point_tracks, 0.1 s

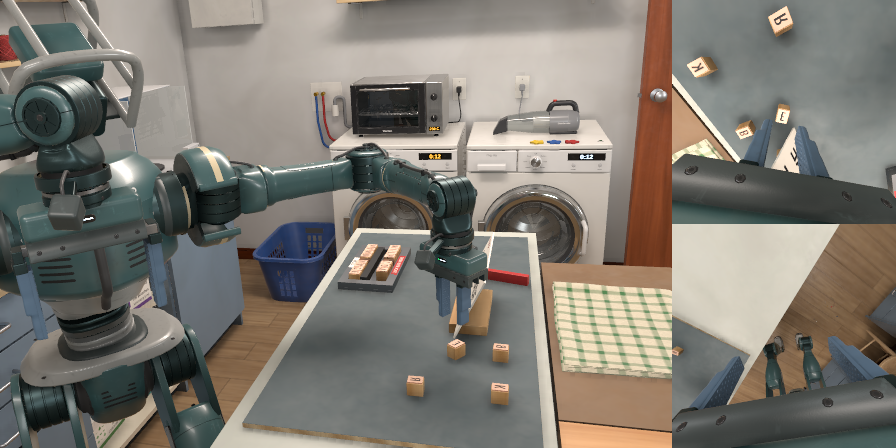R -247 90 650, 7 94 33, -87 22 -45, 110. L 200 151 1050, 8 93 36, -60 -24 76, 31. Base. Camera 1456, -7 -94 -33
0: (77.8, 199.4, 0.611)
1: (162.0, 291.5, 0.679)
2: (34.0, 326.1, 0.621)
10: (451.3, 247.1, 1.008)
11: (441.6, 306.5, 1.070)
12: (463.9, 316.9, 1.031)
base: (0.000, 0.000, 0.000)

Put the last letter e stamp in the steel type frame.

0: (77.6, 199.5, 0.611)
1: (161.9, 291.5, 0.679)
2: (33.9, 326.1, 0.621)
10: (451.3, 253.2, 1.012)
11: (441.7, 312.2, 1.074)
12: (463.9, 322.7, 1.035)
